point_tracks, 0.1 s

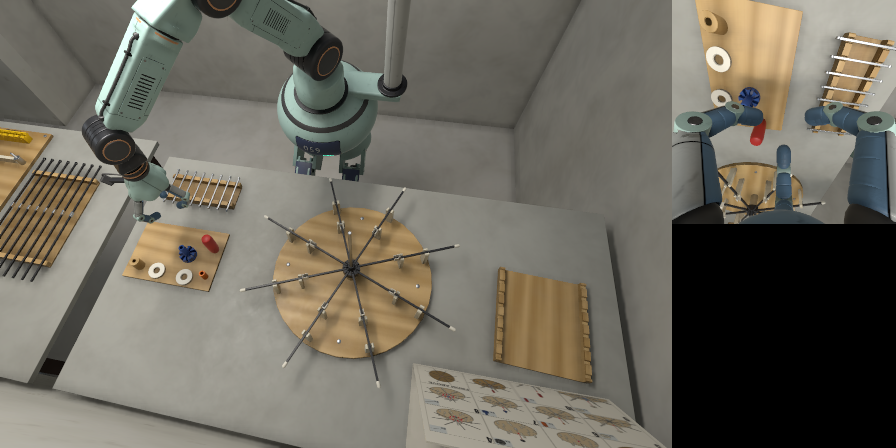R -423 -44 942, 6 47 88, 54 -76 37, 51, tips 0 -33 134, 29 17 134, -29 16 134. Base. Camera 929, -5 -47 -88
0: (142.8, 177.9, 0.836)
1: (156.9, 216.0, 0.928)
2: (176.7, 195.2, 0.955)
3: (0.000, -0.033, 0.134)
4: (0.029, 0.017, 0.134)
5: (-0.029, 0.016, 0.134)
base: (0.000, 0.000, 0.000)

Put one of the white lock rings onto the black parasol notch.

0: (143.0, 177.9, 0.836)
1: (157.0, 216.1, 0.928)
2: (177.0, 195.1, 0.955)
4: (0.029, 0.017, 0.133)
5: (-0.029, 0.017, 0.134)
base: (0.000, -0.015, 0.000)
